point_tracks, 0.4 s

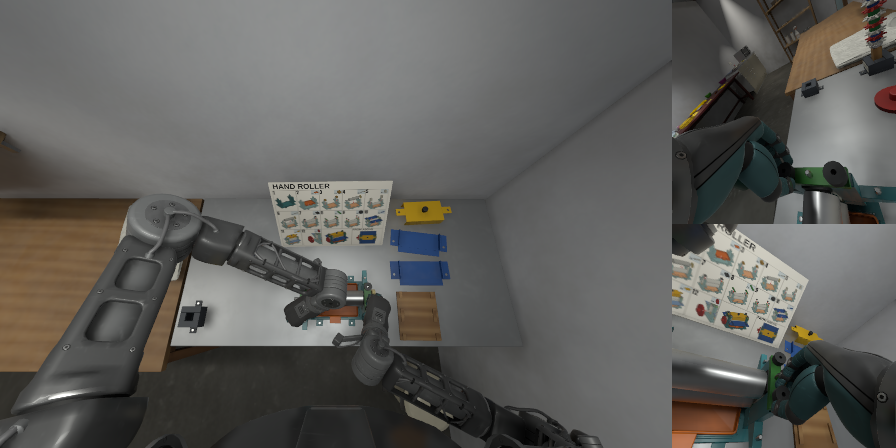R 104 264 704, 0 35 94, 39 -86 33, 16, tips 16 30 124, 24 61 125, 6 62 125, -10 43 56. L -107 263 705, 0 37 93, 87 -47 19, 16, tips 14 -30 124, 24 -60 125, 5 -62 125, -10 -43 56. Base. Head 0 69. Camera 1722, 0 -36 -93
0: (374.8, 307.7, 0.592)
1: (366.4, 313.6, 0.698)
2: (370.3, 302.1, 0.710)
3: (0.016, 0.030, 0.124)
4: (0.024, 0.061, 0.125)
5: (0.006, 0.062, 0.125)
6: (-0.010, 0.043, 0.056)
10: (294.2, 306.4, 0.593)
11: (305.8, 304.3, 0.708)
12: (295.4, 310.5, 0.701)
13: (0.014, -0.030, 0.124)
14: (0.024, -0.060, 0.125)
15: (0.005, -0.062, 0.125)
16: (-0.010, -0.043, 0.056)
base: (0.000, 0.000, 0.000)
head: (0.001, 1.201)

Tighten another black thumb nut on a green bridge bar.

0: (374.4, 307.4, 0.587)
1: (368.5, 315.5, 0.692)
2: (367.1, 300.0, 0.707)
3: (0.016, 0.026, 0.124)
4: (0.024, 0.066, 0.125)
5: (0.006, 0.067, 0.125)
6: (-0.010, 0.043, 0.055)
10: (293.6, 307.1, 0.589)
11: (304.6, 301.7, 0.707)
12: (295.8, 314.4, 0.693)
13: (0.014, -0.025, 0.124)
14: (0.024, -0.065, 0.125)
15: (0.005, -0.066, 0.125)
16: (-0.010, -0.042, 0.056)
